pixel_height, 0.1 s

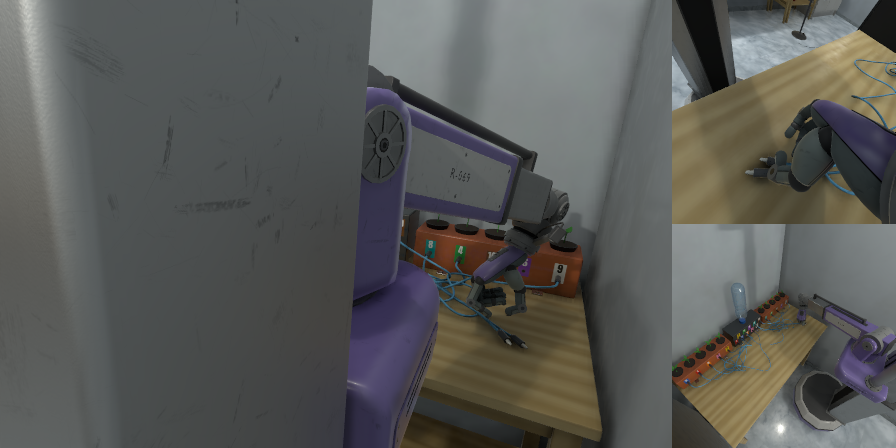R 323 398 742, 17 94 -30, -98 20 6, 8, tips 17 28 104, 18 67 105, 6 36 87, -9 31 79, -18 32 70. Base. Camera 444, 1 30 96, 100 -5 0

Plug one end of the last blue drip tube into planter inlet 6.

R502313049490463498499t500500500i500500500m500500500r500500499l500500501 B500500500
